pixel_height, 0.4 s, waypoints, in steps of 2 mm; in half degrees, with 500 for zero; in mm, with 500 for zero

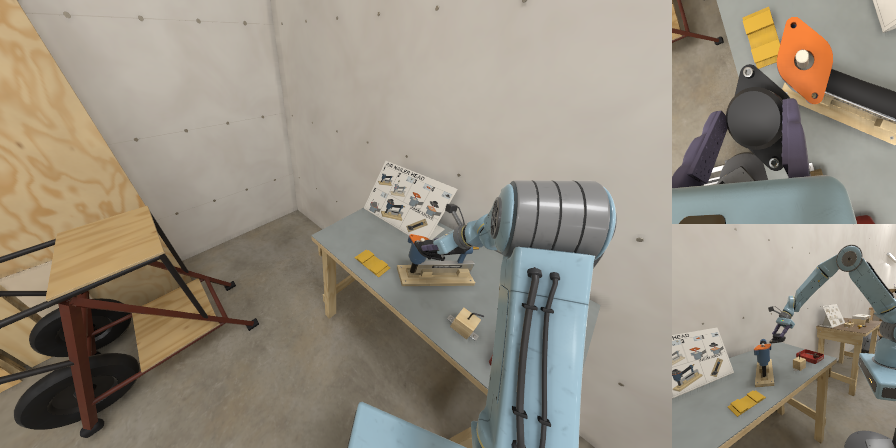R 337 512 543, -38 73 57, 84 0 55, 52. Camera 1582, 0 63 78, 100 0 0

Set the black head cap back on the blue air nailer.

R435232539500497500491
